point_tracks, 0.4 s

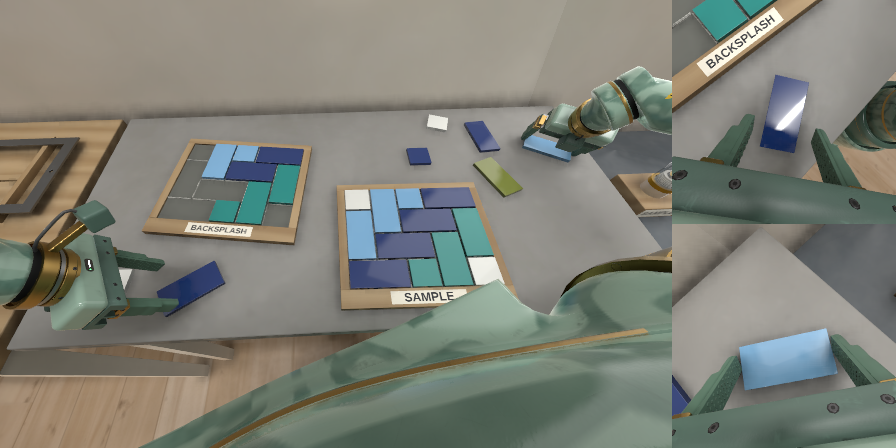R 516 -195 619, 24 2 97, 88 41 -23, 103. L -273 93 401, 33 28 90, 56 71 -42, 66. Base. Head -23 59. Camera 452, 0 -51 -86
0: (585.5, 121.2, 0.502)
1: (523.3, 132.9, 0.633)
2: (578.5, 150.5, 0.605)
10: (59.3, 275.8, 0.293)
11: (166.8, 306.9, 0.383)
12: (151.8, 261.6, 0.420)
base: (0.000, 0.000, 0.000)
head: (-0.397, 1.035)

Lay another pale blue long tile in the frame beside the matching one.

0: (591.4, 112.4, 0.484)
1: (526.4, 126.9, 0.614)
2: (581.4, 143.3, 0.588)
10: (59.7, 275.5, 0.293)
11: (167.0, 306.6, 0.383)
12: (152.0, 261.4, 0.420)
